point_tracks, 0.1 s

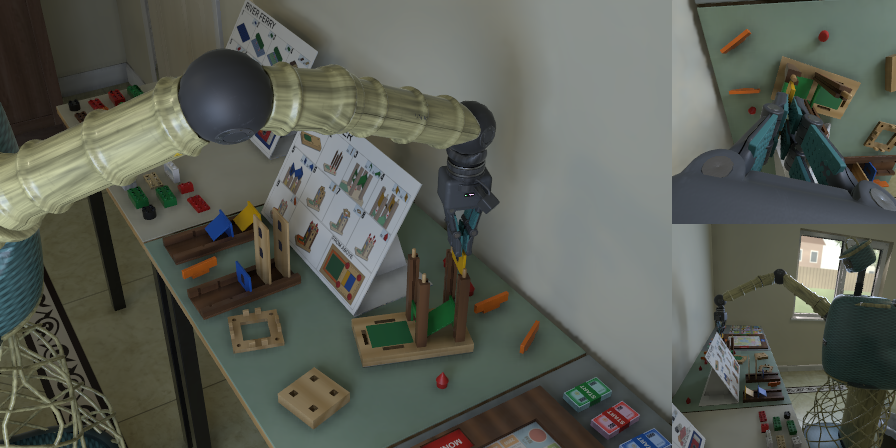R 221 30 1519, 2 81 59, -98 12 -13, 4. Base. Camera 1140, -2 -81 -58
0: (463.3, 183.3, 1.448)
1: (465.4, 238.7, 1.520)
2: (452.3, 240.4, 1.517)
base: (0.000, 0.000, 0.000)

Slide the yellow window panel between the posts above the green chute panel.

0: (463.2, 187.0, 1.452)
1: (464.2, 242.2, 1.524)
2: (453.4, 243.6, 1.521)
